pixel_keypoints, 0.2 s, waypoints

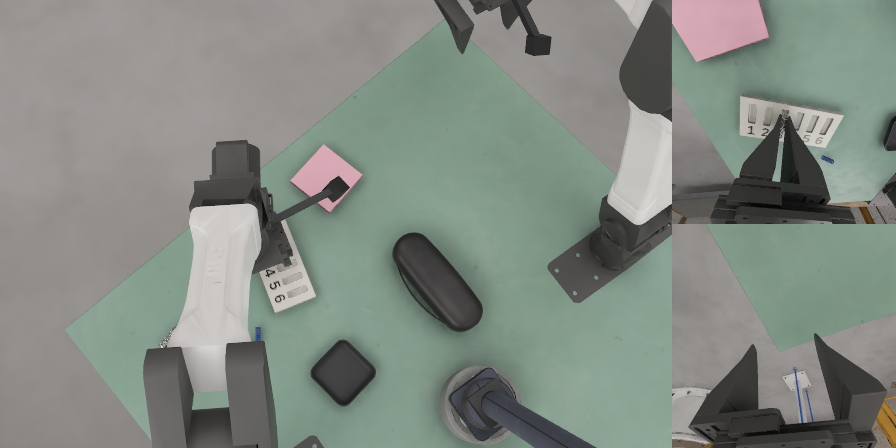R 207 -264 920, -5 26 97, -86 49 -17, 75. L -73 35 930, -1 29 96, 38 89 -26, 7. Camera 929, 1 -28 -96

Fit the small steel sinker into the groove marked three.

L441501504450547504444525503
